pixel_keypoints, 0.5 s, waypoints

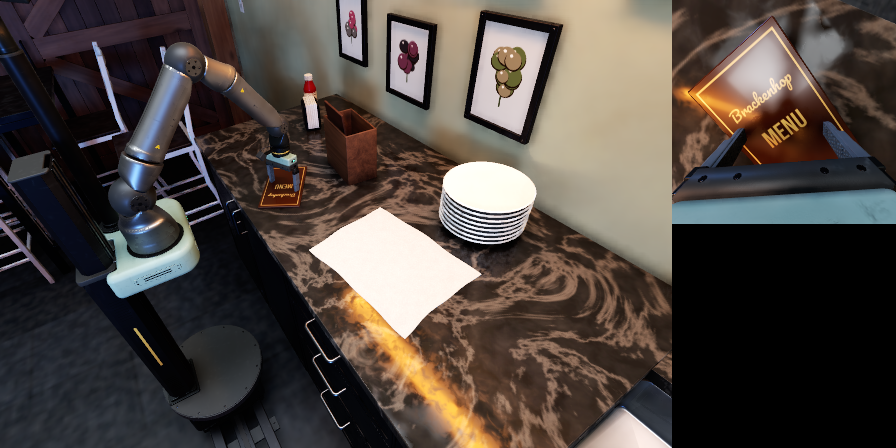R -193 -152 1389, 2 81 59, -82 -33 47, 110. Base. Camera 801, -7 -75 -65

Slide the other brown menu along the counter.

R439418443453474439433452455
